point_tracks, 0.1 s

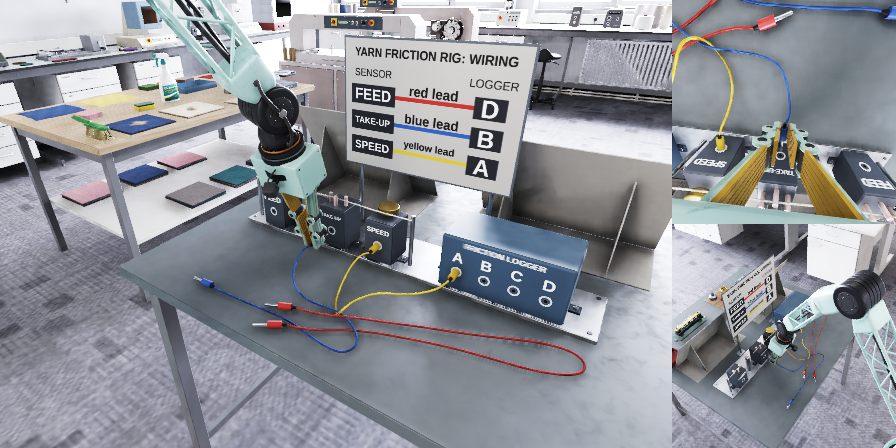R -53 28 998, 20 71 68, -82 -26 51, 13. Camera 582, -2 -87 -48
0: (298.7, 196.3, 0.917)
1: (317.7, 237.3, 0.990)
2: (306.3, 233.3, 1.007)

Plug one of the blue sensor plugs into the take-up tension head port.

0: (299.6, 195.8, 0.919)
1: (316.2, 236.0, 0.995)
2: (309.3, 233.6, 1.006)
